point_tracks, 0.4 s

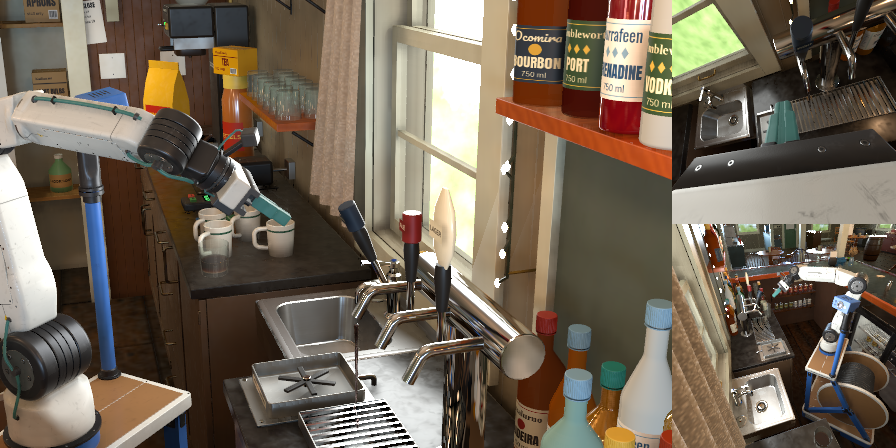R -90 -12 1414, 74 51 43, 25 38 -89, 0. Camera 1739, -1 -95 -30
0: (222.5, 176.8, 1.363)
1: (279.5, 213.6, 1.423)
2: (281.8, 218.1, 1.405)

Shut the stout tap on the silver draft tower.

0: (251.7, 204.3, 1.349)
1: (315.1, 230.8, 1.404)
2: (318.3, 234.6, 1.386)
